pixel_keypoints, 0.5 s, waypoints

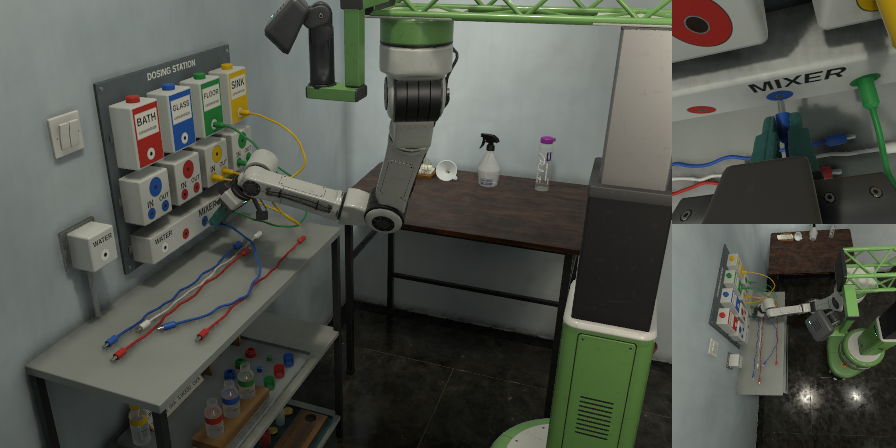R -323 -13 1847, -60 59 55, 40 -37 84, 14. Base. Camera 842, -2 -91 -40

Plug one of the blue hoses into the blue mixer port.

R398450504373492507378487501 B500500500
